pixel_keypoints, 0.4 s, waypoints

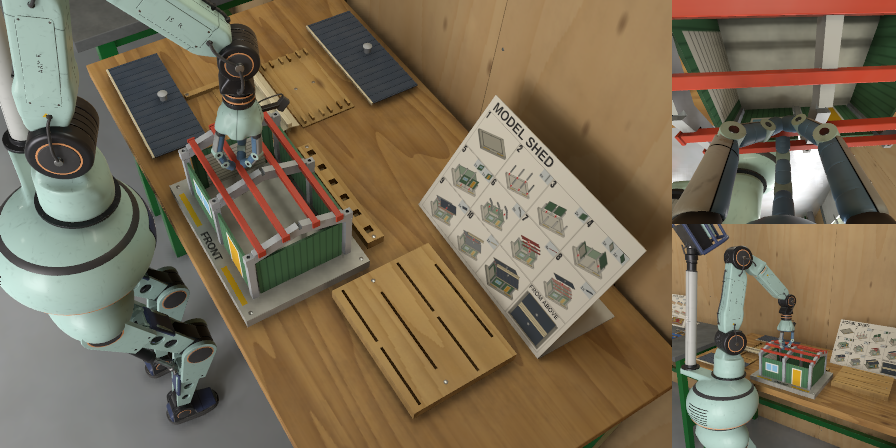R -187 -123 1383, -8 67 74, -1 74 -67, 5, tips 0 -9 144, 5 0 145, -16 7 147. Base. Camera 1218, 0 -59 -81

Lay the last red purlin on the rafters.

R403335502405402500404412503t500499500i501500500m499500500 B500500500
